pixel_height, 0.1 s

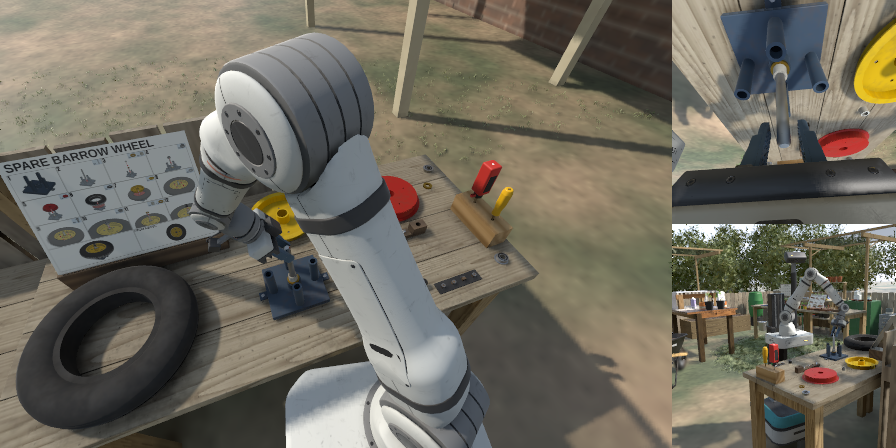R -121 582 419, 47 87 18, -34 -1 94, 33. Base. Head -7 49. Camera 757, 0 75 66, 100 0 0

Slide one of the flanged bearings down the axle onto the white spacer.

R290240216500500499516
